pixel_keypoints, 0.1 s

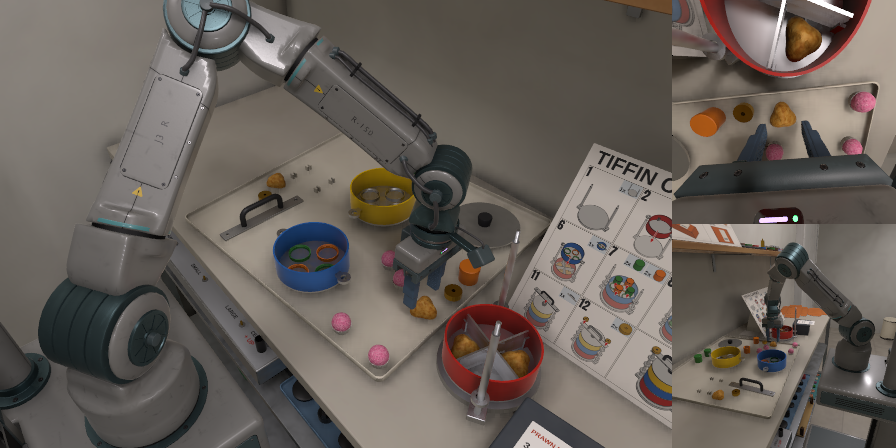R 139 108 820, -1 76 65, -73 44 -52, 49. Base. Camera 668, -5 -76 -64

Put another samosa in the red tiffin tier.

R593532517 B500500500
